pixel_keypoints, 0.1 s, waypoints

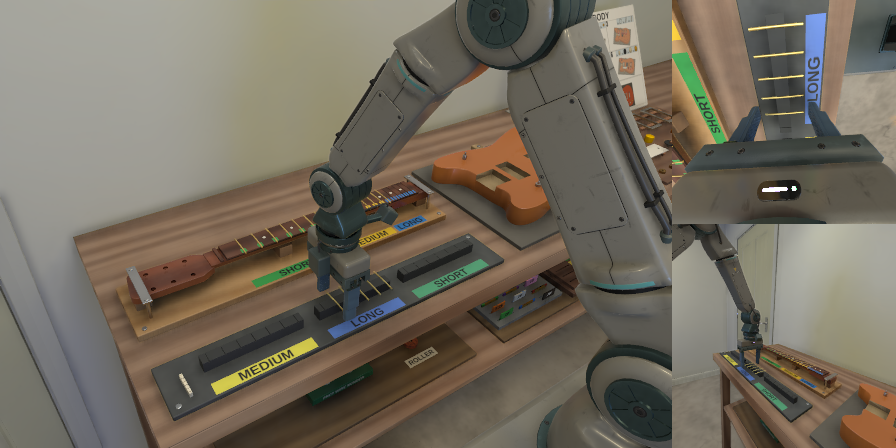R 0 123 895, -3 80 60, 54 51 -66, 69. Base. Camera 650, 3 -81 -59

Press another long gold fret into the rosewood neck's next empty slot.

R502525499493599481505619520 B501500500
